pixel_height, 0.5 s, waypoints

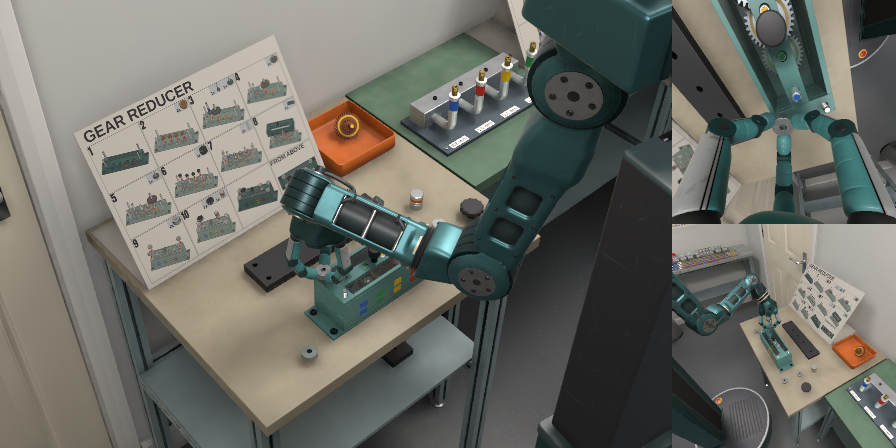R -37 1146 1042, -1 100 0, -21 -1 -98, 19, tips 0 -20 151, 16 9 150, -13 8 149. Base. Camera 1243, -1 71 71, 100 1 0

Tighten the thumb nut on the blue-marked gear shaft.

R322269096500568499501t500499500i501500500m499500500 B500500500
